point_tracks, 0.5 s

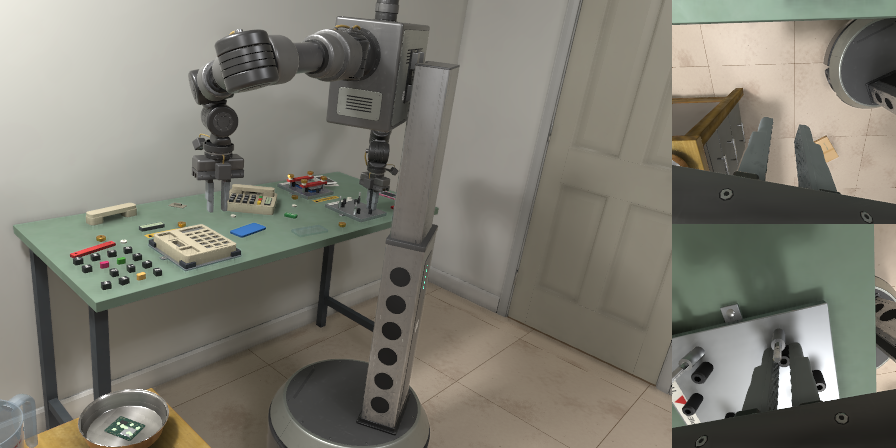R 134 -67 2121, -10 93 35, 70 32 -64, 12. L -283 -43 1338, -10 93 35, 86 -10 50, 23. Base. Camera 692, 10 -93 -35
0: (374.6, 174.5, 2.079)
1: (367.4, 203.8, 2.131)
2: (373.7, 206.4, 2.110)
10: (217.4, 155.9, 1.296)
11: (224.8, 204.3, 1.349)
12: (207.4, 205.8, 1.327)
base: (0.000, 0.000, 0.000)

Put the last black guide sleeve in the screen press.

0: (374.6, 174.1, 2.078)
1: (366.3, 203.1, 2.134)
2: (374.8, 206.5, 2.106)
